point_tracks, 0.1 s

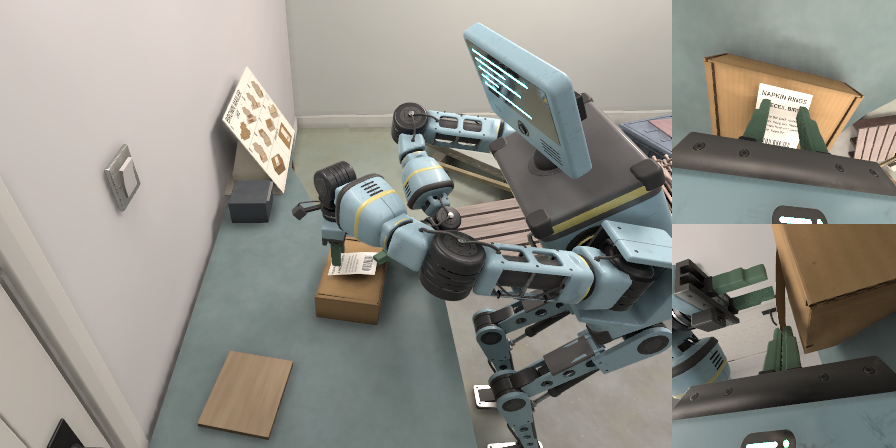R 104 83 1122, -83 41 -39, 10 78 61, 0. L 6 73 1118, 4 78 62, 19 -61 77, 36. Base. Camera 864, -2 -78 -63
0: (416.6, 236.9, 1.168)
1: (378.2, 254.8, 1.116)
2: (378.6, 261.0, 1.128)
10: (335.7, 213.4, 1.044)
11: (339.7, 246.0, 1.139)
12: (335.2, 261.6, 1.097)
base: (0.000, 0.000, 0.000)

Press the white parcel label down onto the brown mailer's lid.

0: (417.2, 238.2, 1.170)
1: (378.8, 256.1, 1.117)
2: (379.2, 262.4, 1.130)
10: (336.2, 218.8, 1.054)
11: (340.1, 250.5, 1.150)
12: (335.7, 266.2, 1.107)
